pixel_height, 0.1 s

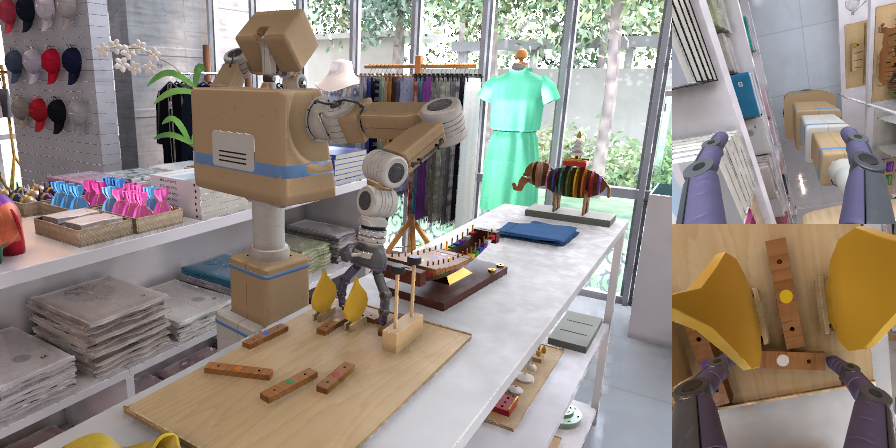R 59 476 1099, -13 98 -12, -68 0 74, 104, tips 0 -64 146, 0 57 145. L -147 243 2016, 0 100 0, 73 0 -69, 126, tips 0 75 146, 0 -74 147. Base. Camera 498, 0 25 97, 100 -1 0

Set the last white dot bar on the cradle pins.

R360309021500500500476t500517501i500474501 L294148255 B500500500
